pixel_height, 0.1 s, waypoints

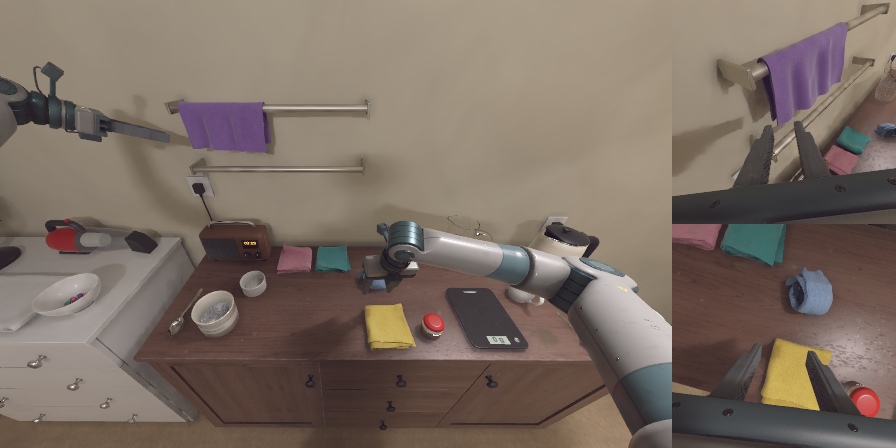R 124 550 441, -8 95 29, 99 5 12, 65. L -500 166 672, 62 42 66, 73 0 -68, 30. Base. Head 0 35. Camera 801, 0 58 82, 100 0 0

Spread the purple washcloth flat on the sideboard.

R351249357528480511500 L161135635500501501500 B500500500 E499500
